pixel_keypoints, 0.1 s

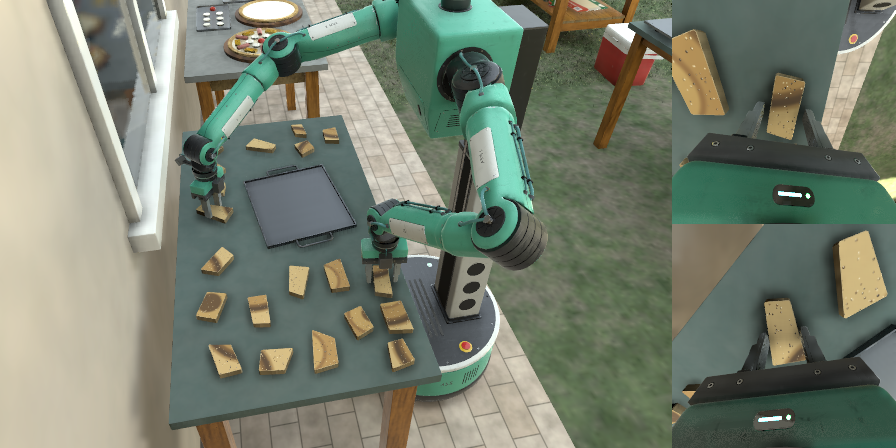R -368 -48 1565, 0 74 67, 34 -64 70, 46. L 120 137 1354, 1 74 67, 100 -3 2, 58. Base. Camera 1039, -1 -74 -67

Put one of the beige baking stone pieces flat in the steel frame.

R370425498373482500382465496 L547528500 B500500500
